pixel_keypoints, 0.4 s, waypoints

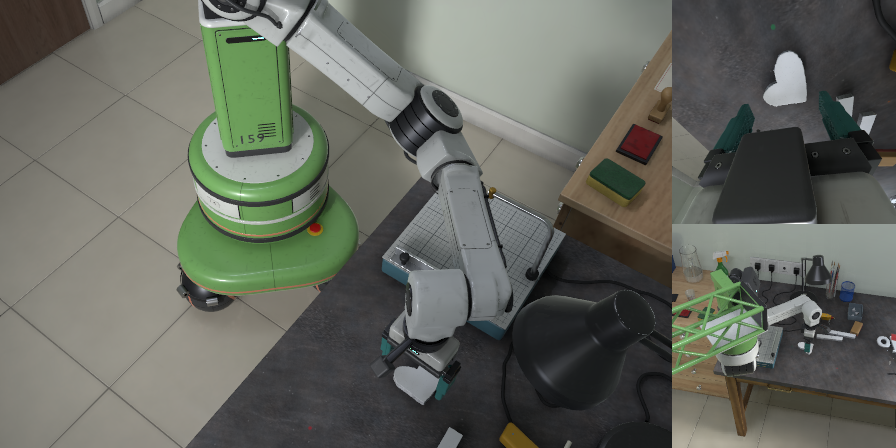R 128 235 1048, -2 61 79, 78 51 -37, 94. Camera 1029, 1 -61 -79

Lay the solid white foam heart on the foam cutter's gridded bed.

R582684533547703530601766530
